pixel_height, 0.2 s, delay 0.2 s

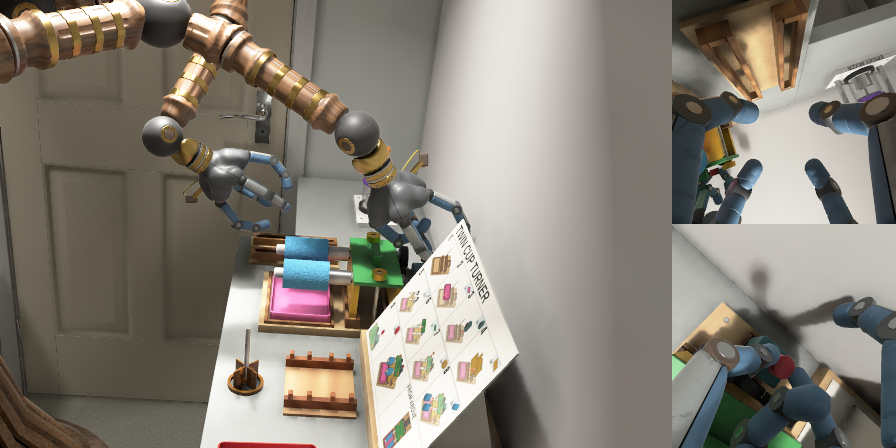R 241 680 1324, 57 82 3, 3 2 -100, 19, tips 0 -20 179, 77 0 180, 1 19 180, 26 0 113. L -72 697 1529, 81 54 21, -43 31 85, 76, tips 0 48 178, 48 0 178, 0 -48 178, -47 0 179. Base. Camera 826, 4 43 90, 100 -9 0

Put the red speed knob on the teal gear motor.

R425252143499501500485t500510495i500500500m500487493r500500500 L273202129500500500501t500499500i500500500m500500500r500500500 B500500500
